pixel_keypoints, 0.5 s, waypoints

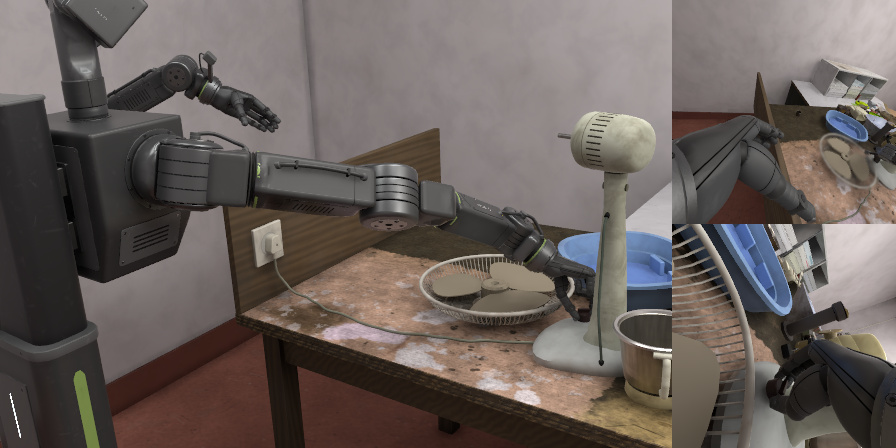R 451 160 1324, 24 97 -7, 97 -24 -4, 16, tips 10 23 104, 18 52 106, 4 51 104, -9 36 47, -19 35 42. L -163 -221 1578, 60 71 -36, -61 12 -78, 81, tips 13 10 103, 18 -89 104, 3 -89 105, -11 -90 102, -24 -88 86. Camera 646, -7 -95 -31

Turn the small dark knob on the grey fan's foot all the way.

R728534501740631501751627502t515531486i499483493m500491496r500500500l501499501 L394294500
